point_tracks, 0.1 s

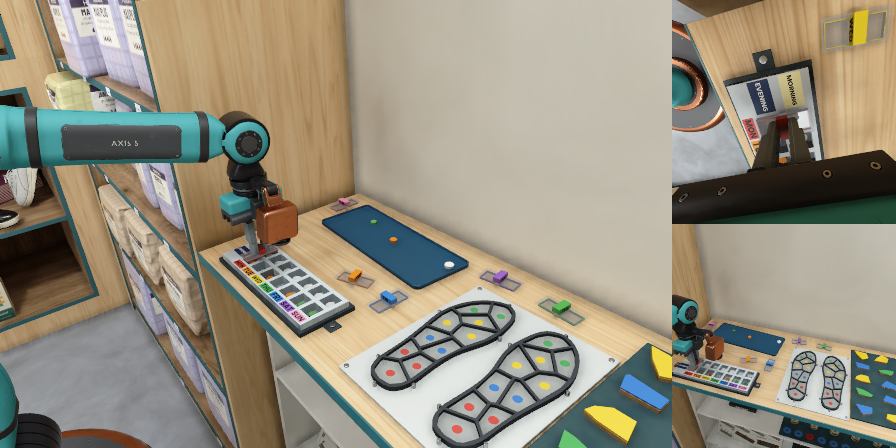R -152 44 987, 7 89 46, 81 -32 50, 13. Camera 523, -7 -89 -46
0: (249.4, 190.0, 0.932)
1: (251.0, 248.1, 0.979)
2: (265.6, 242.5, 0.996)

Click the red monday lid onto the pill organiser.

0: (249.9, 193.0, 0.935)
1: (254.3, 249.7, 0.985)
2: (263.2, 246.3, 0.995)
